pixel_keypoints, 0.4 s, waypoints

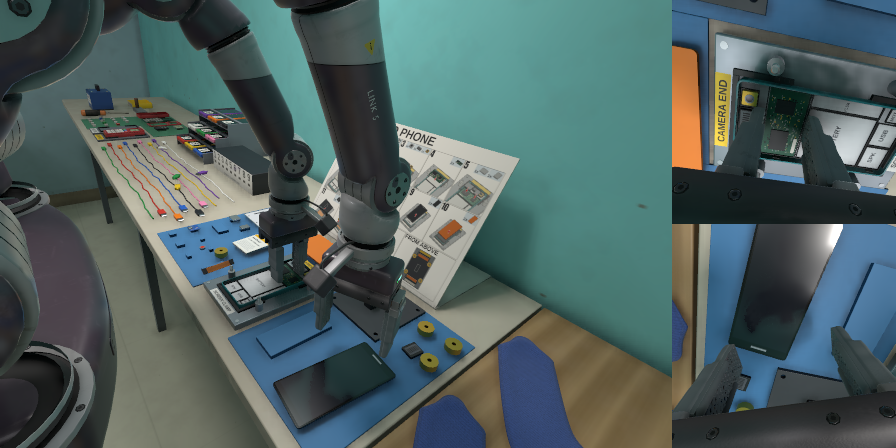R 25 148 502, -8 89 46, -89 -27 37, 86. L -91 87 683, -8 89 45, -78 23 -59, 37. Base. Camera 421, 8 -89 -46

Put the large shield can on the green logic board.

R526549500 L452477495446565512456560480 B500500500
